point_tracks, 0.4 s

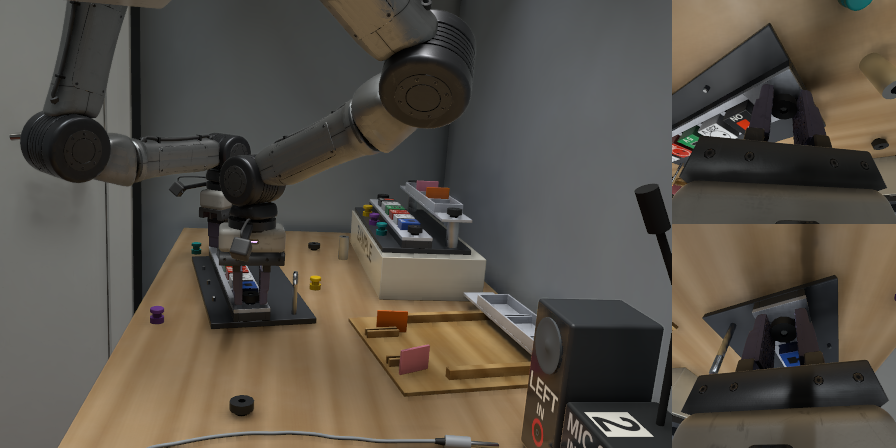R -129 104 973, -5 98 21, -99 -2 -17, 25. L -222 32 1279, -6 98 21, 41 -17 90, 25. Camera 362, 6 -98 -21
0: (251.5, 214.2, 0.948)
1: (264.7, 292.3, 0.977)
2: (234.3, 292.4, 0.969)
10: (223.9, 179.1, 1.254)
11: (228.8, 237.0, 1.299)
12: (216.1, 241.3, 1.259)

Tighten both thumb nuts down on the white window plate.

0: (251.5, 214.2, 0.948)
1: (252.8, 294.1, 0.966)
2: (244.8, 290.5, 0.980)
10: (223.9, 179.2, 1.253)
11: (227.8, 239.3, 1.281)
12: (217.5, 239.2, 1.277)
